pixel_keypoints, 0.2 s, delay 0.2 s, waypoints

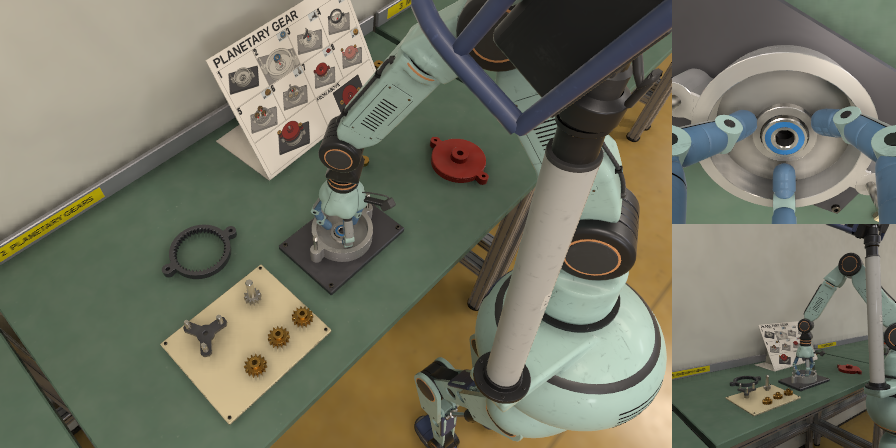R 14 8 1131, 0 58 82, -73 56 -39, 45, tips 0 -30 146, 27 15 147, -27 16 146. Base. Camera 969, -1 -58 -81

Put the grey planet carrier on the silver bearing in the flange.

R519443476515482481494504478t500500500i500500500m500500500 B500500500
